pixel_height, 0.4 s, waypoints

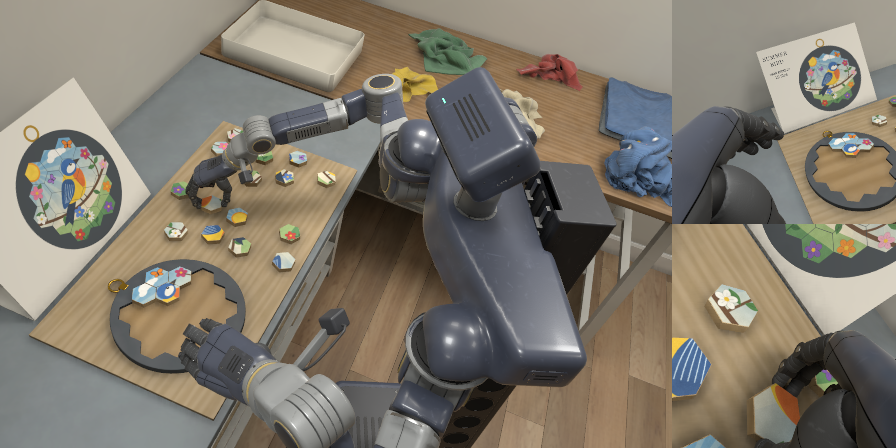R -172 1089 1040, 0 100 0, -100 0 -9, 44, tips 15 14 124, 24 74 125, 6 73 125, -10 40 62, -21 40 56. L -40 738 429, 1 87 50, 89 21 -39, 96, tips 15 12 123, 21 -106 124, 4 -106 125, -13 -107 122, -28 -104 102. Base. Camera 1122, 10 73 67, 99 -13 0

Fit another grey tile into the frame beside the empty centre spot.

R207199067499487501485t500507499i500497499m500496499r500500496l500500497 L237349385 B500500500
